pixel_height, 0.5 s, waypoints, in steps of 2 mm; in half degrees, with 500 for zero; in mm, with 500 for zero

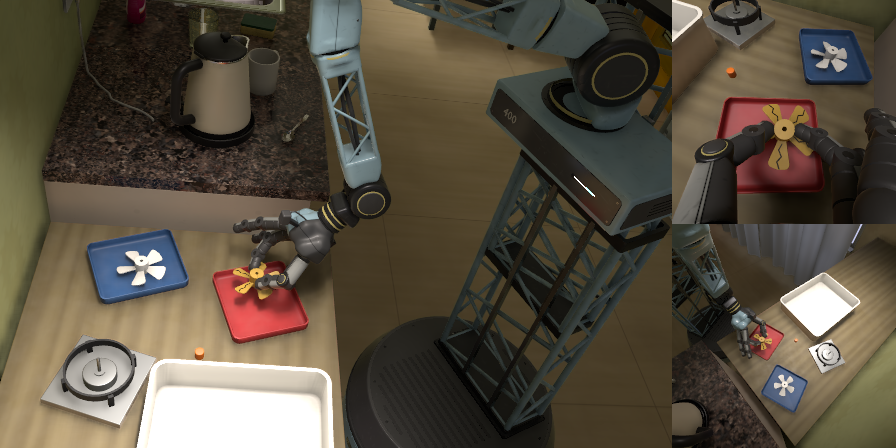R 20 1099 972, -66 72 -21, -33 -3 94, 24, tips 0 -25 176, 30 109 169, 0 23 178, -30 109 169. Camera 1974, 11 69 71, 99 -16 0

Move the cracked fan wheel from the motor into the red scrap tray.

R260273433500500500485t500502500i500501499m500496499r500501499
